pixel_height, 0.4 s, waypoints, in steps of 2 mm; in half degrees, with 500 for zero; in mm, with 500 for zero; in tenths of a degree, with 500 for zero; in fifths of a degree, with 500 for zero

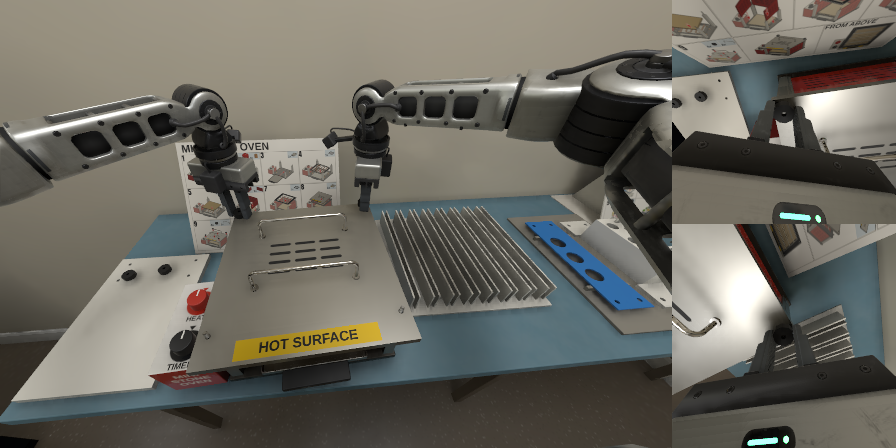R 67 310 422, 0 100 0, 16 0 99, 25. L -213 309 385, 0 100 1, 97 0 -25, 27. Base. Head -8 42. Camera 1346, 0 67 74, 100 0 0

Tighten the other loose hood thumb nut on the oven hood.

R364201518500505500475 L239211518500505500473 B500500500 E500499
